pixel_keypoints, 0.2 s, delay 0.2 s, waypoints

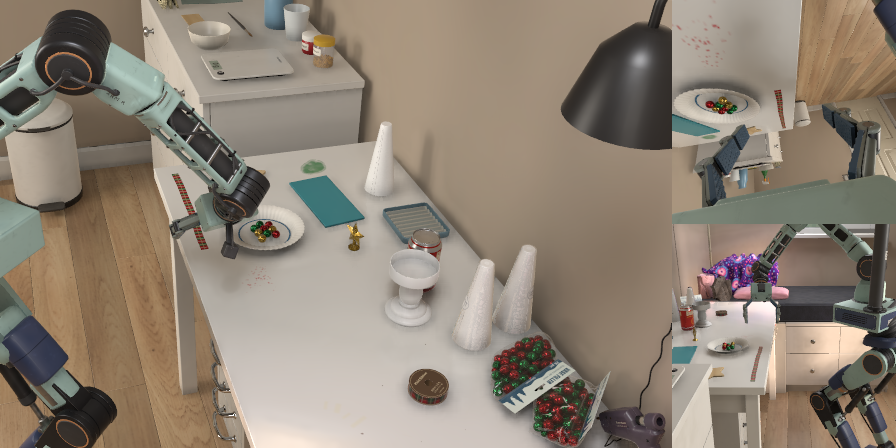R -253 0 1576, -36 19 91, -88 25 -40, 122. Camera 995, 6 -83 -56

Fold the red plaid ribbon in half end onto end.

R382509531388508521353517542
